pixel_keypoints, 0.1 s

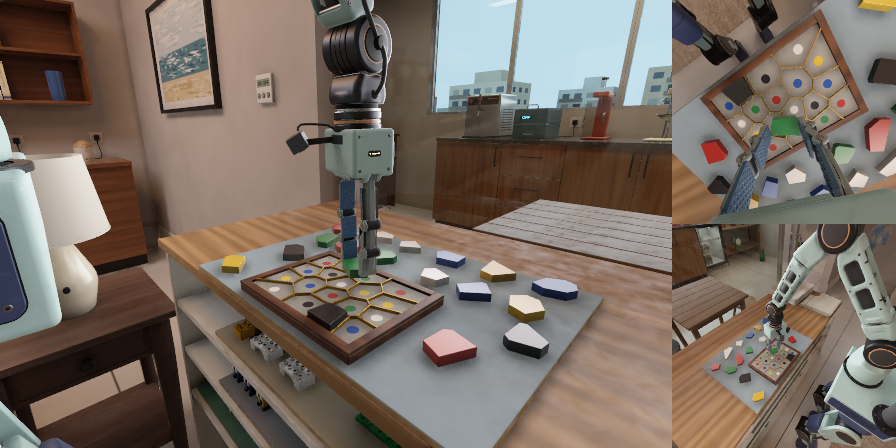R 33 45 520, 2 96 28, -41 -25 88, 48. Base. Camera 271, -2 -96 -29

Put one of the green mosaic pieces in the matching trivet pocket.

R514419575528537591503524551 B500500500
